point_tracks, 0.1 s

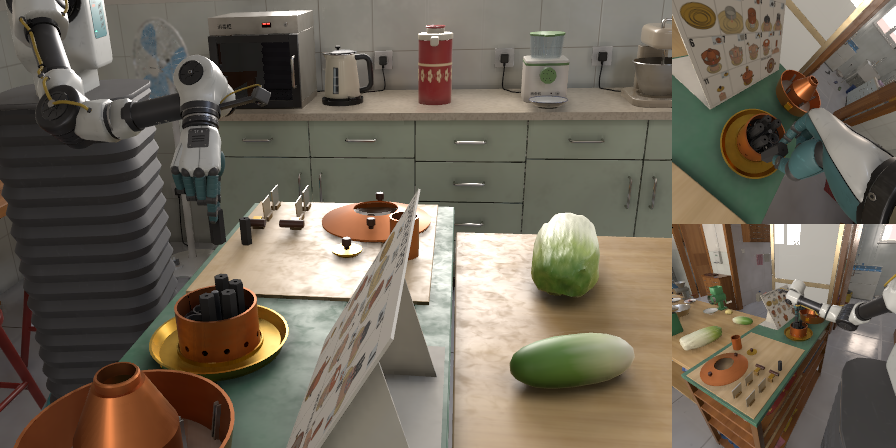R -200 -20 1090, 4 93 36, 4 36 -93, 6, tips 15 32 124, 16 62 126, 7 45 63, -10 42 56, -22 42 51. Base. Camera 567, -4 -93 -36
0: (204.6, 139.1, 1.046)
1: (214.0, 207.9, 1.102)
2: (211.9, 213.4, 1.078)
3: (0.015, 0.032, 0.124)
4: (0.016, 0.062, 0.126)
5: (0.007, 0.045, 0.063)
6: (-0.010, 0.042, 0.056)
7: (-0.022, 0.042, 0.051)
base: (0.000, 0.000, 0.000)

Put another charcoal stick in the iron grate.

0: (188.3, 158.5, 1.010)
1: (199.2, 229.6, 1.062)
2: (195.3, 234.3, 1.044)
3: (0.019, 0.063, 0.111)
4: (0.021, 0.030, 0.111)
6: (-0.011, 0.042, 0.056)
